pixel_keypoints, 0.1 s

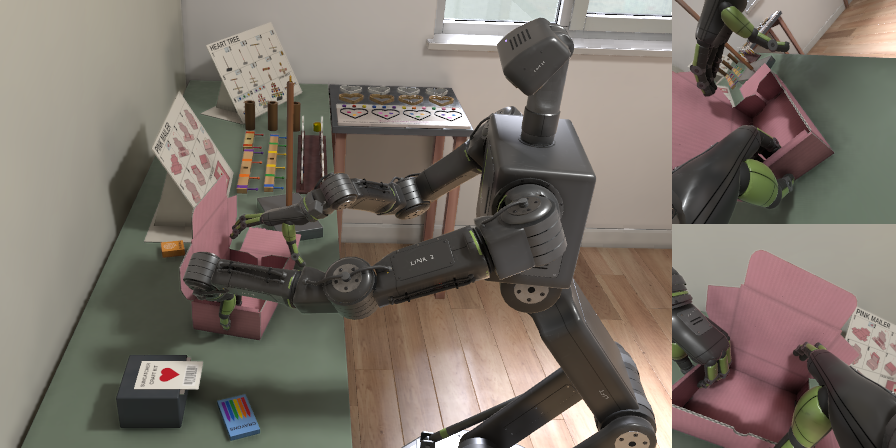R -158 68 1616, -34 90 29, -92 -38 12, 96, tips 15 -37 106, 21 129 107, 4 130 108, -12 131 105, -31 125 84. L -230 210 1537, -10 86 51, -21 48 -85, 5, tips 15 -40 122, 21 -59 123, 4 -60 123, -13 -60 121, -27 -61 109. Base. Camera 1755, 4 -87 -49

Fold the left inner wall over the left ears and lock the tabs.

R445470497452557499405529495t500500500i500500500m500500500r500499500l500500500 L393580501391653503394645499t501489496i500507498m500503499r501502499l500500500 B500500500
